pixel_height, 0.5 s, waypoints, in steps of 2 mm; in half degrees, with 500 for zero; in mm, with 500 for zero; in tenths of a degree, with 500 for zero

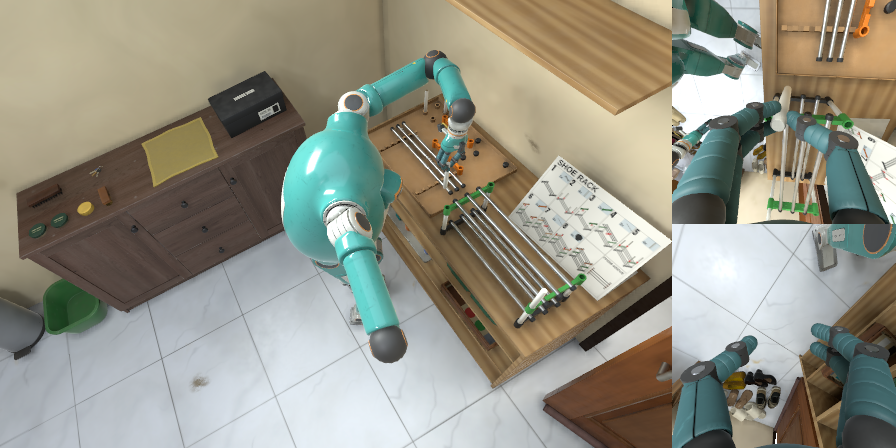R -16 1479 426, -1 100 2, 38 -2 93, 59, tips 0 -39 145, 12 37 146, -12 37 146. L 241 1082 899, -7 100 -3, 89 8 45, 4, tips 0 10 144, 12 -11 146, -12 -11 146. Base. Camera 2115, -12 84 53, 99 14 0

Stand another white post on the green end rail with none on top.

R386337318500500500501t500500500i500500500m500500500 L451182520500499500496t500486494i500511496m500511496 B500500500
